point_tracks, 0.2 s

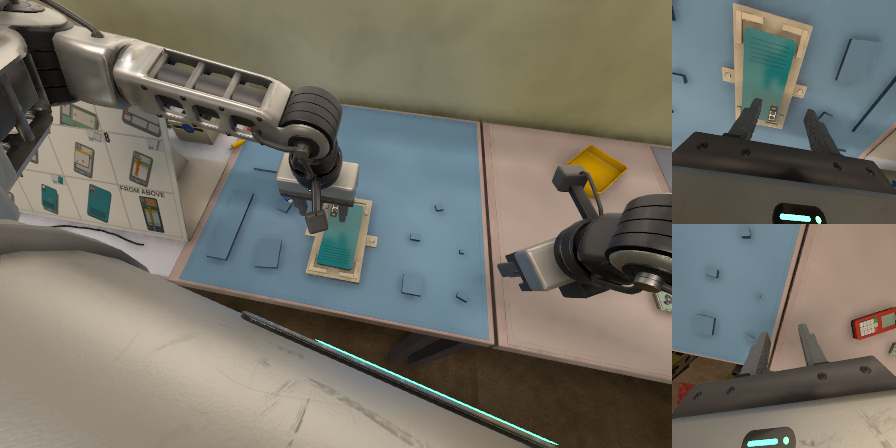R 275 59 438, 6 22 97, 94 -33 1, 40. L -23 -22 517, 2 42 91, -98 -16 10, 60. Base. Head 22 60. Camera 502, 0 -50 -87
0: (582.2, 253.0, 0.321)
1: (502.2, 269.4, 0.437)
2: (540.2, 255.9, 0.438)
10: (316.4, 169.9, 0.408)
11: (299.8, 206.5, 0.521)
12: (344.5, 213.8, 0.513)
base: (0.000, 0.000, 0.000)
head: (0.384, 1.047)

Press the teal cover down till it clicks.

0: (581.8, 252.9, 0.321)
1: (502.0, 269.3, 0.438)
2: (540.0, 255.8, 0.438)
10: (280.0, 155.0, 0.399)
11: (273.5, 189.7, 0.517)
12: (318.2, 196.7, 0.508)
head: (0.382, 1.046)
